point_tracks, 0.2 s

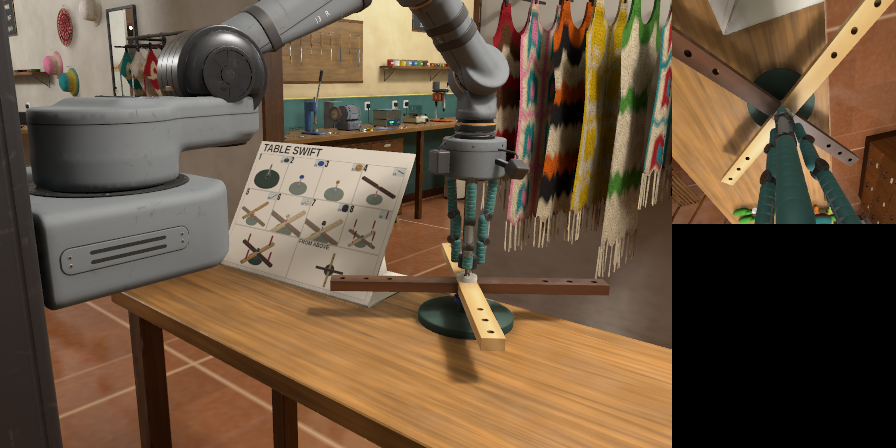R 221 55 976, 0 97 24, 23 -23 94, 30. Base. Camera 400, -1 -97 -24
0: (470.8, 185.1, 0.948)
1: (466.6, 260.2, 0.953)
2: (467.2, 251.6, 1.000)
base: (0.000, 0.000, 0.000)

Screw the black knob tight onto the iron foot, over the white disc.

0: (471.1, 188.2, 0.948)
1: (467.1, 260.5, 0.968)
2: (467.4, 257.0, 0.986)
